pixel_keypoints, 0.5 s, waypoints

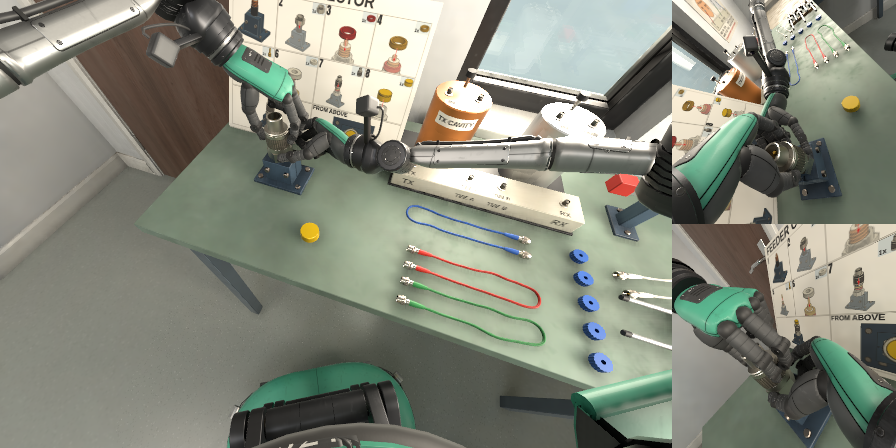R -102 -147 498, -94 29 18, -16 -84 52, 21, tips 18 23 124, 17 74 125, 6 45 62, -10 43 56, -22 42 50. L -108 -167 469, -4 53 85, -100 -8 0, 36, tips 18 -20 124, 24 -72 126, 5 -71 125, -10 -42 56, -22 -42 51. Base. Camera 421, 4 -54 -84

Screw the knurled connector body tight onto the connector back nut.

R504352500448393507447380492t504536486i502468489m500500500r500499500l501500500 L427261503432357514448371489t495476493i498518495m500512496r500499499l500500500 B500500500
